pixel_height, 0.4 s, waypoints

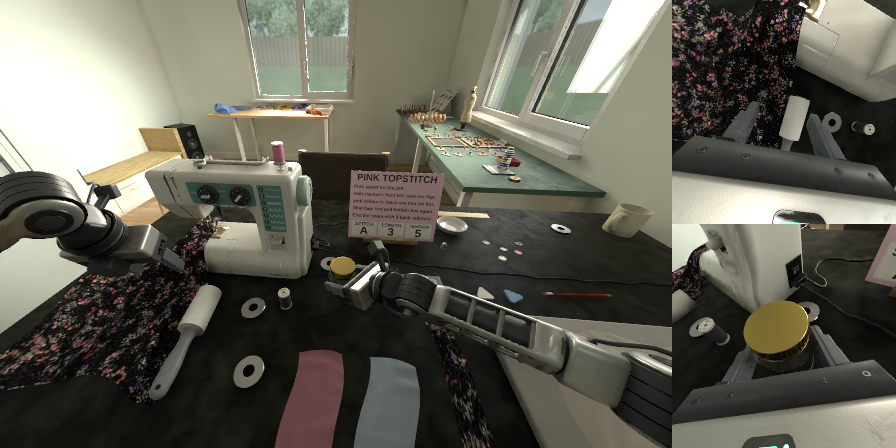R 13 432 392, -63 47 62, 70 0 72, 71. L -351 317 315, -5 90 43, 99 0 11, 68. Base. Head 6 34. Camera 479, 0 57 82, 100 0 0

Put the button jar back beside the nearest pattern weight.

R340277045500500500529 L156266161 B500500500 E500500
